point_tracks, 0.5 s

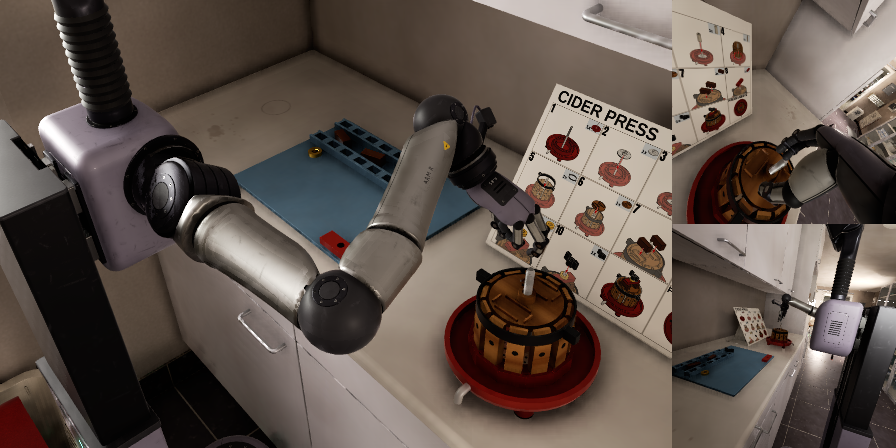R 248 20 994, 23 67 71, 68 41 -60, 40, tips 13 13 105, 20 65 105, 5 66 105, -9 34 55. Base. Camera 868, -7 -78 -63
0: (511.7, 174.5, 0.909)
1: (498.7, 228.3, 1.012)
2: (535.3, 246.7, 0.976)
3: (0.013, 0.013, 0.105)
4: (0.020, 0.065, 0.105)
5: (0.005, 0.066, 0.105)
6: (-0.009, 0.034, 0.055)
base: (0.000, 0.000, 0.000)

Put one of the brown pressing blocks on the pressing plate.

0: (464.1, 143.7, 1.016)
1: (453.1, 193.2, 1.123)
2: (490.9, 210.4, 1.083)
3: (0.012, 0.008, 0.105)
4: (0.020, 0.071, 0.105)
5: (0.005, 0.070, 0.105)
6: (-0.009, 0.033, 0.055)
